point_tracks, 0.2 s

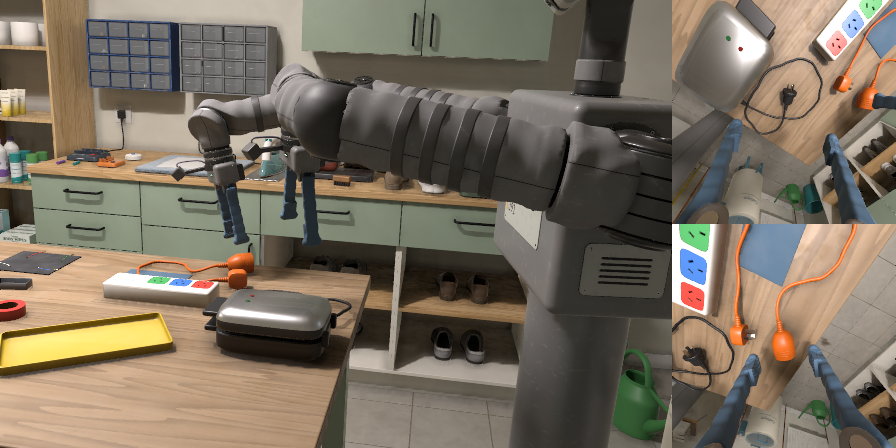R -225 22 1387, 17 96 22, -41 -13 90, 75. L -68 4 1165, -1 93 37, -36 -35 86, 124. Camera 1341, 4 -96 -26
0: (223.0, 180.3, 1.360)
1: (240.1, 235.9, 1.344)
2: (229.0, 229.8, 1.429)
10: (298.2, 163.3, 1.121)
11: (287.6, 212.1, 1.227)
12: (311.6, 239.2, 1.103)

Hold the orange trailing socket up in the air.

10: (295.8, 164.1, 1.124)
11: (282.6, 212.9, 1.229)
12: (303.5, 240.4, 1.103)
